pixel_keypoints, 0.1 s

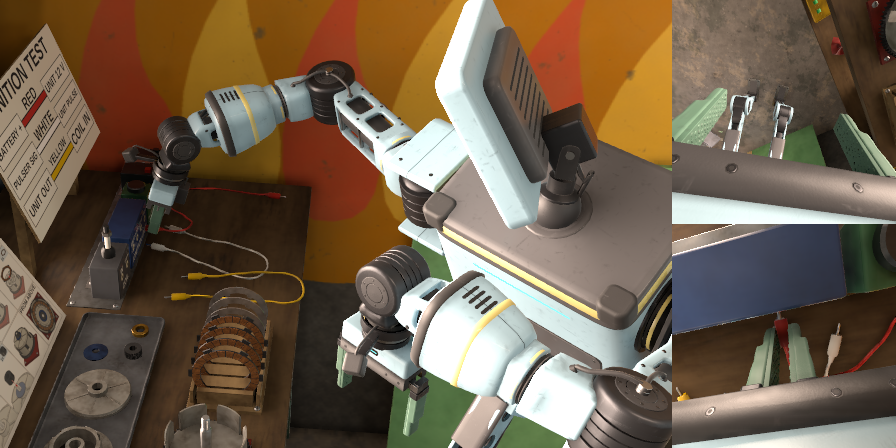R -367 1 1779, -33 77 54, 3 -57 82, 11. L 56 241 1196, -7 82 56, -72 -43 54, 110. Base. Camera 1902, 7 -82 -56

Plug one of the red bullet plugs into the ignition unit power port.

R329429500314503503316495498 L549663500 B500500500
